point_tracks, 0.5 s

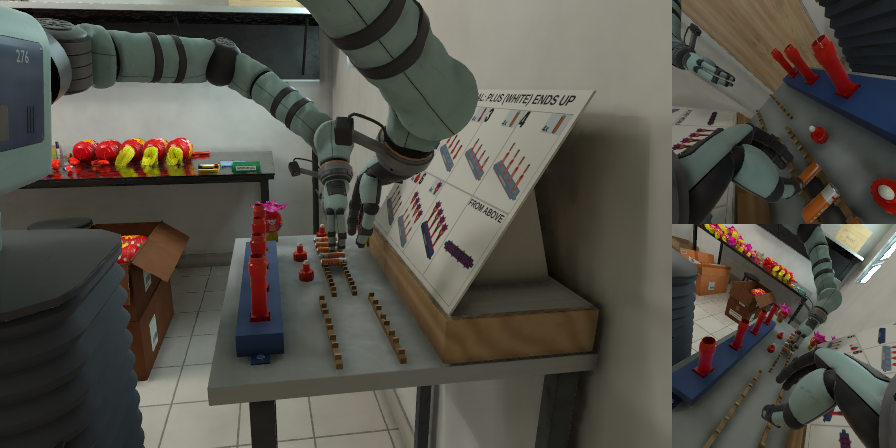R 30 11 596, -23 94 24, -11 -27 96, 30, tips 13 18 105, 18 60 105, 4 61 105. L -4 34 870, 1 96 28, -15 -27 95, 21, tips 12 -22 104, 18 -56 105, 3 -57 106. Base. Camera 1107, 0 -96 -28
0: (382.7, 138.3, 0.567)
1: (361.6, 237.7, 0.572)
2: (355.4, 226.1, 0.620)
3: (0.013, 0.018, 0.105)
4: (0.018, 0.060, 0.105)
5: (0.004, 0.061, 0.105)
10: (332.1, 177.4, 0.837)
11: (331.1, 238.2, 0.889)
12: (334.2, 245.1, 0.850)
13: (0.012, -0.022, 0.104)
14: (0.018, -0.056, 0.105)
15: (0.003, -0.057, 0.106)
base: (0.000, 0.000, 0.000)

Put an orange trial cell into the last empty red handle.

0: (382.5, 138.1, 0.567)
1: (361.3, 237.3, 0.572)
2: (355.2, 225.8, 0.620)
3: (0.013, 0.017, 0.105)
5: (0.004, 0.060, 0.105)
10: (332.1, 181.6, 0.837)
11: (331.1, 241.7, 0.891)
12: (334.2, 249.0, 0.852)
13: (0.012, -0.023, 0.104)
